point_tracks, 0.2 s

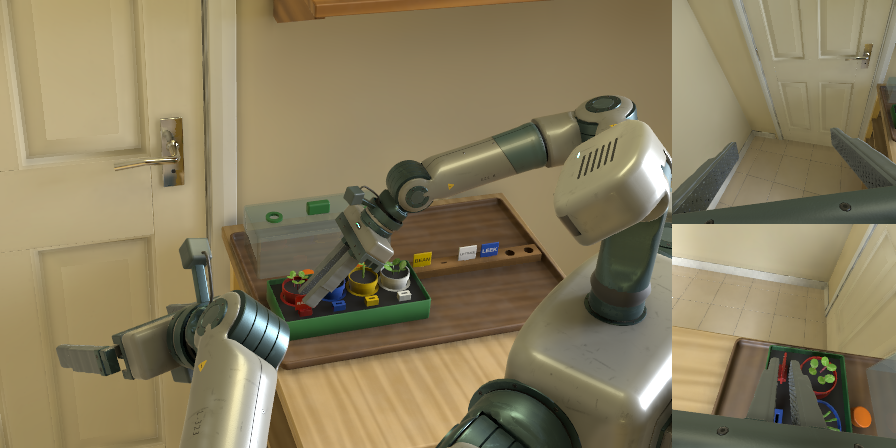R -45 122 1915, -66 71 24, -30 -54 79, 15. L -237 124 1246, -58 7 81, 77 -27 58, 128. Base. Camera 1248, 5 -83 -56
0: (355.0, 244.3, 1.887)
1: (311.7, 299.9, 1.902)
2: (306.0, 287.9, 1.929)
10: (172.4, 335.1, 1.149)
11: (179.1, 312.7, 1.289)
12: (62.5, 356.6, 1.204)
base: (0.000, 0.000, 0.000)

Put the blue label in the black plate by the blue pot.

0: (355.9, 236.4, 1.878)
1: (312.4, 292.3, 1.893)
2: (306.6, 280.4, 1.921)
10: (172.4, 335.2, 1.149)
11: (179.0, 312.8, 1.289)
12: (62.4, 356.6, 1.204)
